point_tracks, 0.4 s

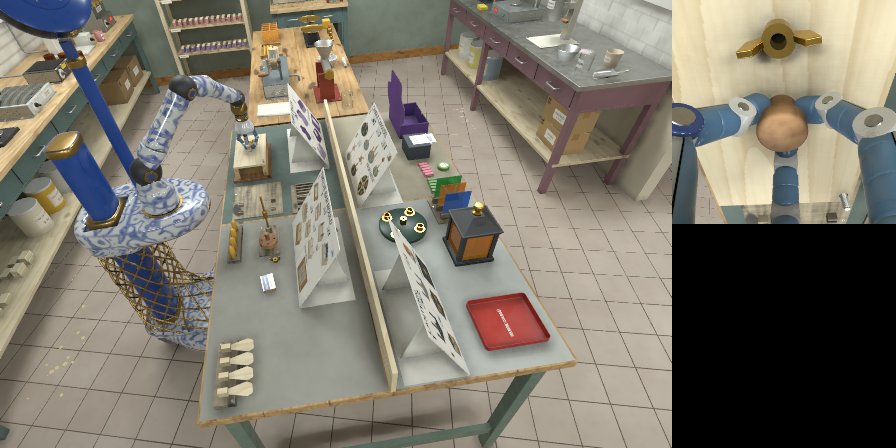R -419 -372 1852, 9 73 67, 91 21 -35, 15, tips 0 -19 144, 13 8 145, -10 8 145. Base. Camera 1095, -6 -72 -70
0: (242.8, 124.2, 1.771)
1: (246.0, 146.1, 1.858)
2: (252.0, 147.1, 1.846)
3: (0.000, -0.019, 0.144)
4: (0.013, 0.008, 0.145)
5: (-0.010, 0.008, 0.145)
base: (0.000, 0.000, 0.000)

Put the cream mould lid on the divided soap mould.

0: (242.8, 124.2, 1.771)
1: (245.5, 146.0, 1.859)
2: (252.5, 147.2, 1.845)
3: (0.000, -0.022, 0.145)
4: (0.016, 0.011, 0.146)
5: (-0.012, 0.009, 0.146)
